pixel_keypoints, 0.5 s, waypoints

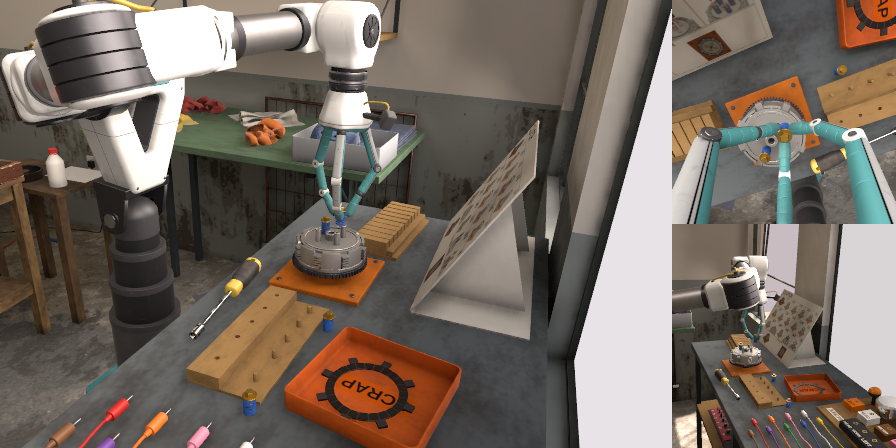R 9 -22 892, -4 92 40, -95 9 -31, 13, tips 0 -12 199, 11 7 199, -11 7 199. Base. Camera 482, 4 -92 -40

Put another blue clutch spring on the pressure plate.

R504389530505487530497491527t500504499i494497498m506497498 B500499500
